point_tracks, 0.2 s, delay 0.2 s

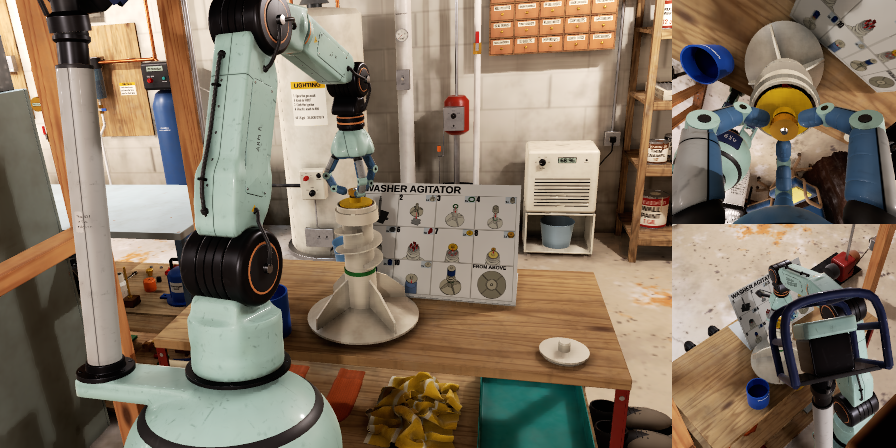R 43 -67 1283, 7 94 33, 96 2 -27, 35, tips 0 -26 132, 22 13 132, -22 12 132. Base. Camera 1409, -7 -94 -33
0: (350.9, 140.6, 1.243)
1: (342.4, 193.2, 1.290)
2: (366.1, 193.4, 1.275)
3: (0.000, -0.026, 0.132)
4: (0.022, 0.013, 0.132)
5: (-0.022, 0.012, 0.132)
base: (0.000, 0.000, 0.000)

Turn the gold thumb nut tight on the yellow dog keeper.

0: (351.0, 141.0, 1.243)
1: (344.4, 196.4, 1.268)
2: (363.8, 191.0, 1.298)
3: (0.000, -0.025, 0.132)
